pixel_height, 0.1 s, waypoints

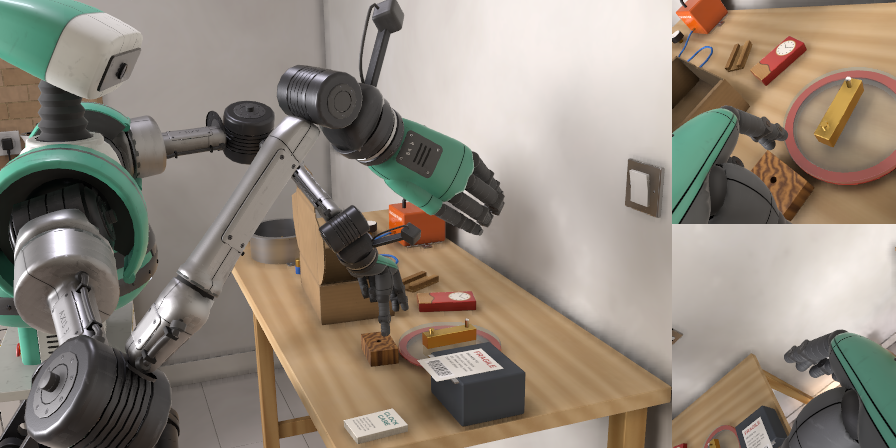R 110 203 839, 16 45 88, 87 35 -34, 96, tips 15 -12 123, 21 106 124, 4 106 125, -13 107 122, -28 104 102. L 76 554 1267, 17 98 -5, -30 0 -95, 94, tips 15 7 124, 24 -101 126, 7 -101 126, -10 -40 66, -22 -39 59. Base. Camera 659, -1 29 96, 100 4 0

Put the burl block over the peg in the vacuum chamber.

R444175455500500500500 L383317084502467510499t500500500i500500500m500500500r500500500l500500500 B500500500
